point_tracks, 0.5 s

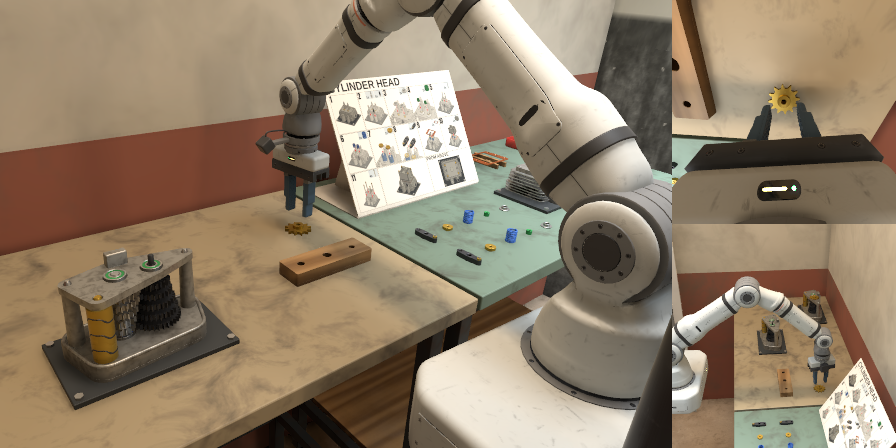R -75 -34 1117, -6 91 42, -76 -31 57, 36. Base. Camera 496, 6 -90 -42
0: (299.8, 148.5, 1.067)
1: (308.1, 210.2, 1.101)
2: (287.9, 201.9, 1.133)
base: (0.000, 0.000, 0.000)

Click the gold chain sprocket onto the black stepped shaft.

0: (298.6, 164.6, 1.080)
1: (306.0, 224.6, 1.116)
2: (287.8, 216.8, 1.145)
